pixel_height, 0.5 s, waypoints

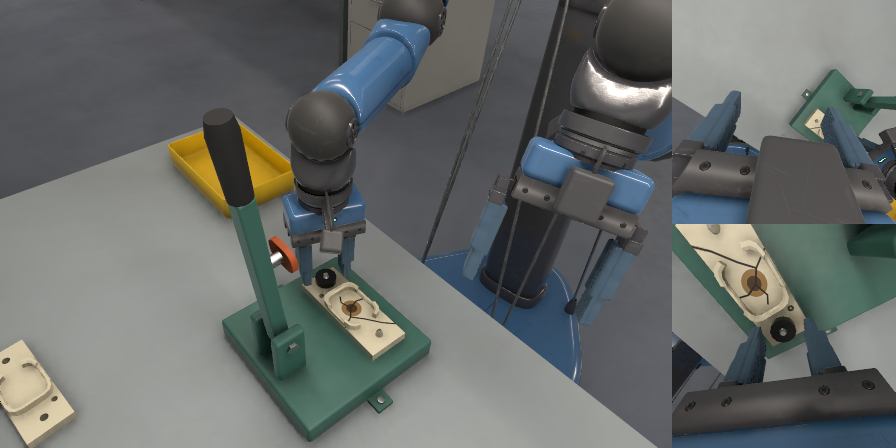R -12 518 495, 0 100 0, -95 0 -30, 44. L 175 350 316, -28 90 -34, -91 -15 38, 94. Base. Camera 590, 0 66 75, 100 -1 0

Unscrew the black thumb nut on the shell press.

R324272064500502500500 L528284240
